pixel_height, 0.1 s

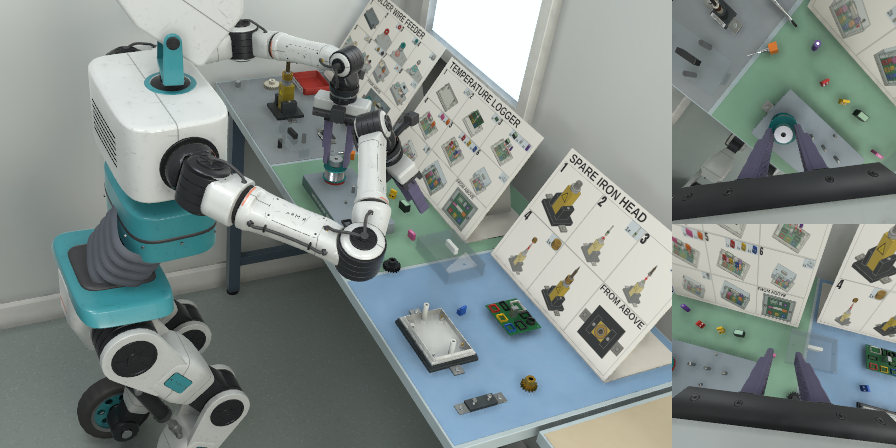R 272 1039 1564, 48 83 28, 51 0 -86, 39. L 100 1083 1783, 0 100 0, 96 0 -27, 39. Base. Camera 1172, 5 58 81, 100 -9 0

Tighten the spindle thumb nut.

L335158089500441500500 B500500500
